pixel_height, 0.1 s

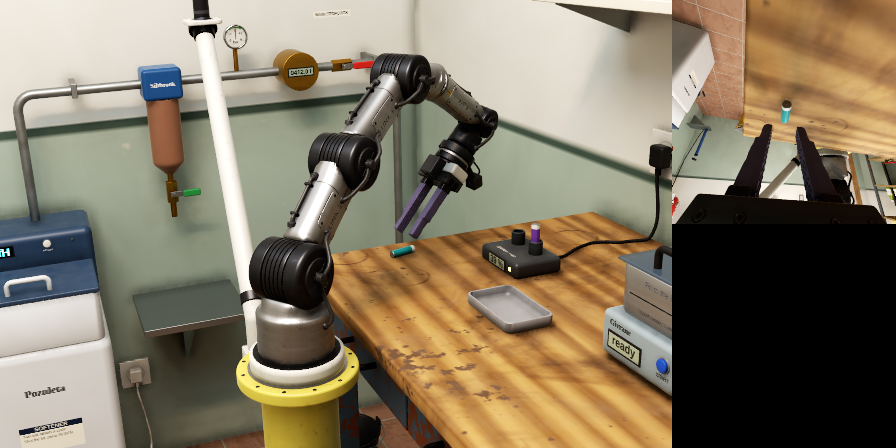R 109 510 1481, -58 73 -37, 54 0 -84, 32. Camera 559, -1 32 95, 100 4 0

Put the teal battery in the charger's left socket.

R408235034500499500500
